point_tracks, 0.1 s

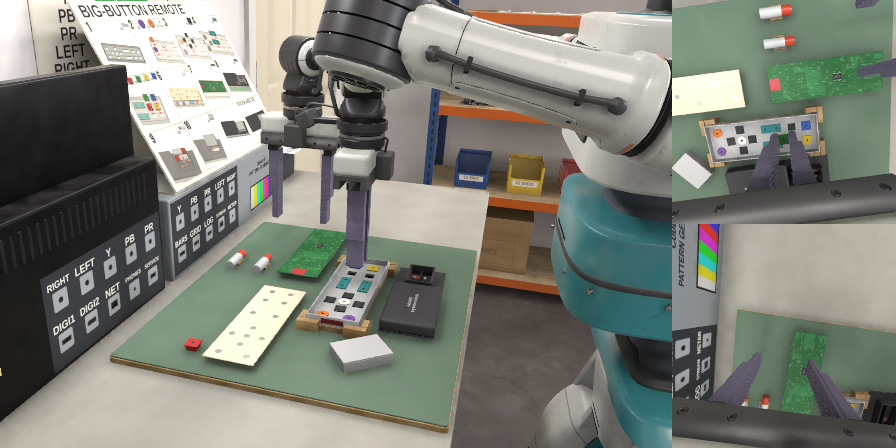R -60 -20 1029, -4 94 35, 96 13 -24, 74. L 31 46 886, -3 94 35, 25 -33 91, 16. Base. Camera 1267, 3 -93 -36
0: (301.2, 142.4, 0.987)
1: (274.4, 207.8, 1.041)
2: (326.3, 214.6, 1.018)
10: (359.3, 175.9, 0.844)
11: (358.8, 249.8, 0.902)
12: (353.3, 259.0, 0.869)
base: (0.000, 0.000, 0.000)

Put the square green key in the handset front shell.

10: (354.7, 177.0, 0.863)
11: (353.6, 249.6, 0.920)
12: (348.3, 257.9, 0.890)
